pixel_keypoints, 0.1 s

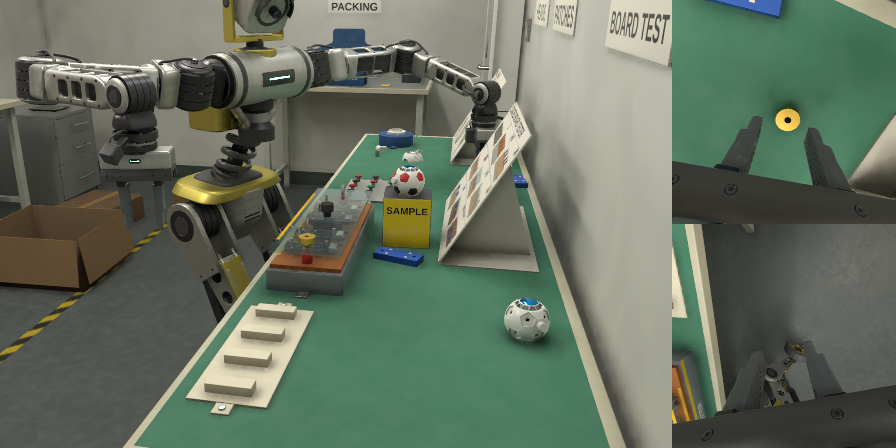R -320 -7 1050, 0 94 34, -100 2 -8, 40. L 395 -148 1722, 0 94 33, -8 33 -94, 46. Base. Camera 1291, 0 -94 -33

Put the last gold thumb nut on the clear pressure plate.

R302388500327492500291493500 L644361501644431501640422501 B500500500
